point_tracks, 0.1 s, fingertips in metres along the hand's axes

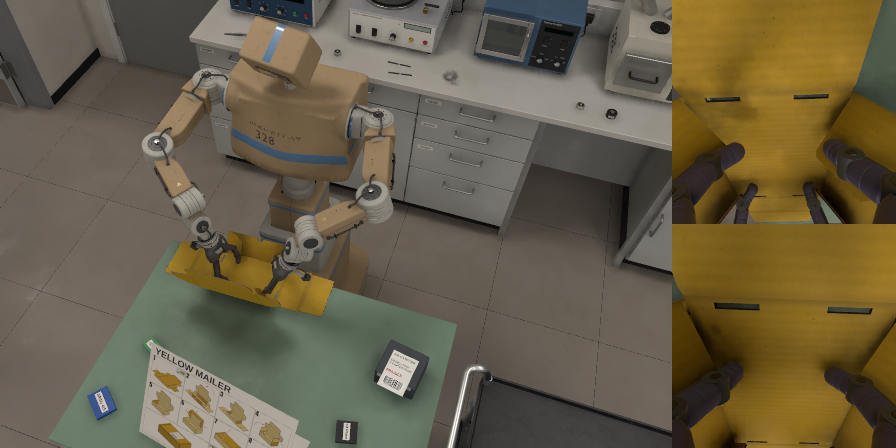R -331 149 1932, 32 65 69, 30 -76 58, 66, tips 0 -41 146, 0 41 147. L -204 174 1885, -43 44 79, -30 76 -58, 63, tips 0 40 146, 0 -40 146. Base. Camera 2506, 1 -61 -79
0: (214.1, 246.0, 1.850)
1: (225.7, 280.5, 1.907)
2: (236.6, 258.9, 1.957)
3 thumb: (0.000, -0.041, 0.146)
4 index: (0.000, 0.041, 0.147)
10: (283.5, 264.2, 1.790)
11: (264.6, 290.0, 1.860)
12: (274.2, 268.3, 1.909)
13 thumb: (0.000, 0.040, 0.146)
14 index: (0.000, -0.040, 0.146)
base: (0.000, 0.000, 0.000)

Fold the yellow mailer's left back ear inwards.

0: (214.8, 247.4, 1.858)
1: (225.7, 282.5, 1.914)
2: (237.4, 259.4, 1.967)
3 thumb: (0.000, -0.045, 0.146)
4 index: (0.000, 0.043, 0.148)
10: (298.1, 264.8, 1.790)
11: (275.3, 289.0, 1.857)
12: (284.9, 266.6, 1.907)
13 thumb: (0.000, 0.042, 0.147)
14 index: (0.000, -0.041, 0.147)
